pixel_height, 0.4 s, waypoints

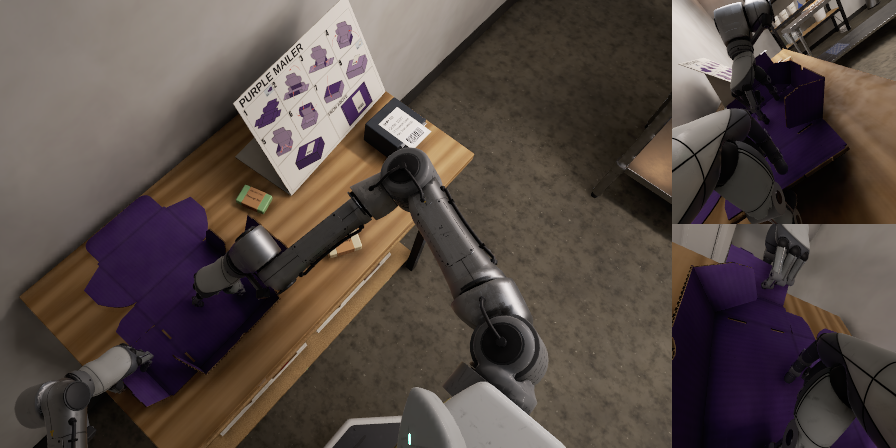R -244 1286 418, -1 100 0, -97 -1 -25, 52, tips 11 3 133, 16 95 135, 7 47 78, -11 44 70. L -400 1271 246, 11 99 12, -65 16 -74, 12, tips 16 -28 122, 19 -64 124, 7 -47 80, -11 -43 72. Base. Camera 1303, 2 90 43, 100 -2 0

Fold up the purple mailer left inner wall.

R221300001500500499496t500504500i500501500m500500499r500500499 L139370032500500500497t500500500i501508500m499500500r500500500 B500500500
